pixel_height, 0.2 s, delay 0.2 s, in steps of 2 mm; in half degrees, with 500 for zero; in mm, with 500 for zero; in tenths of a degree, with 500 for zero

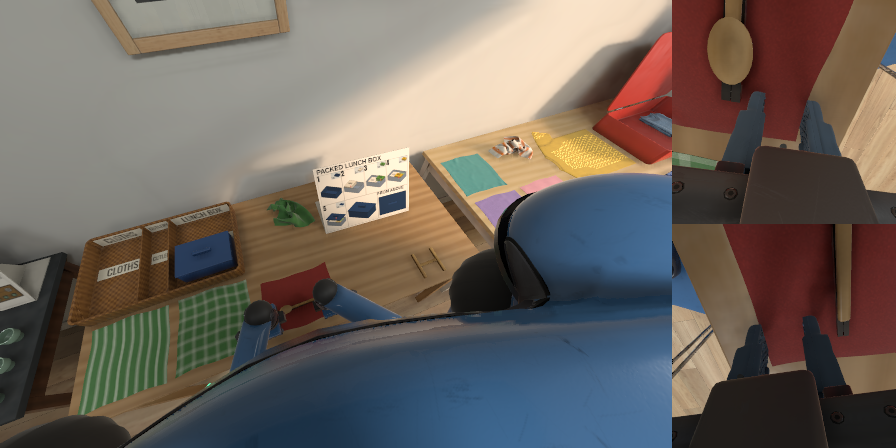R -31 875 170, 0 100 1, -36 -1 93, 32. L -210 875 108, 0 100 0, 36 0 -93, 32. Base. Camera 1661, 0 85 52, 100 0 0

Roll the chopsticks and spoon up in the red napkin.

R327307391 L277325391500500500500 B500500500
